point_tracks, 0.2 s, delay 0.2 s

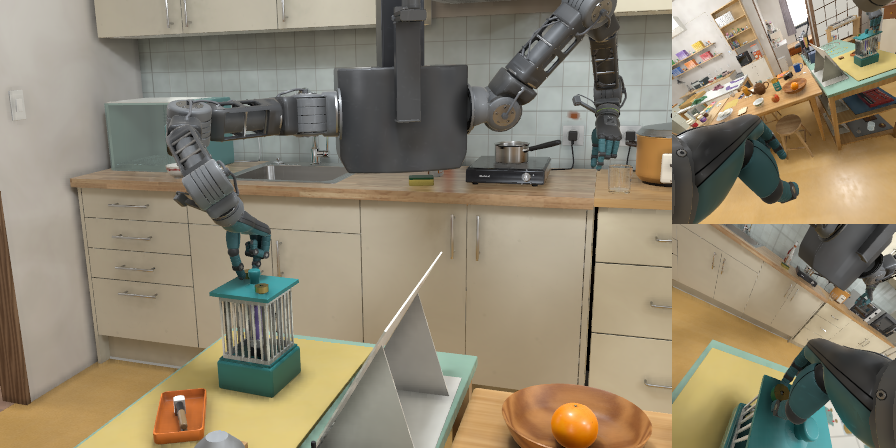R -176 94 1421, 3 97 24, 61 -21 77, 11, tips 15 28 124, 15 63 125, 7 45 63, -10 42 56. L 716 -164 1931, -14 96 24, 9 -23 97, 23, tips 15 -20 124, 15 -73 125, 7 -43 74, -10 -40 66. Base. Camera 644, -3 -97 -23
0: (244.0, 211.5, 1.392)
1: (242.3, 271.3, 1.409)
2: (253.1, 267.4, 1.432)
3: (0.015, 0.028, 0.124)
4: (0.015, 0.063, 0.125)
5: (0.007, 0.045, 0.063)
6: (-0.010, 0.042, 0.056)
10: (605.9, 119.7, 1.902)
11: (593.5, 162.0, 1.952)
12: (597.8, 164.4, 1.910)
13: (0.015, -0.020, 0.124)
14: (0.015, -0.073, 0.125)
15: (0.007, -0.043, 0.074)
16: (-0.010, -0.040, 0.066)
base: (0.000, 0.000, 0.000)

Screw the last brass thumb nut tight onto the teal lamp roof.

0: (244.2, 211.7, 1.391)
1: (243.1, 269.5, 1.421)
2: (253.0, 269.3, 1.420)
3: (0.016, 0.039, 0.121)
4: (0.017, 0.050, 0.122)
6: (-0.010, 0.043, 0.056)
10: (605.9, 119.6, 1.902)
11: (593.6, 161.9, 1.952)
12: (597.9, 164.3, 1.910)
15: (0.007, -0.043, 0.073)
